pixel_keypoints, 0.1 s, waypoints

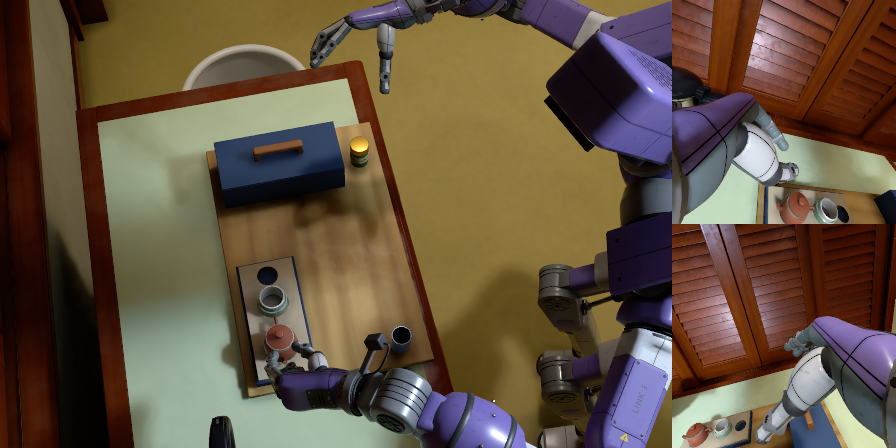R 23 -240 1630, -35 91 24, -94 -35 -5, 96, tips 15 -12 123, 21 106 124, 4 106 125, -13 107 122. L -74 193 1524, -32 -37 87, 91 -37 18, 10, tips 15 -29 125, 15 -64 125, 7 -43 73, -10 -40 66. Base. Camera 2438, -2 -48 -87

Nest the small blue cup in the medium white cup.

R540168500547294500480256500 L477771494460702494445712495t501499500i500500500m499500501r500500500 B500500500
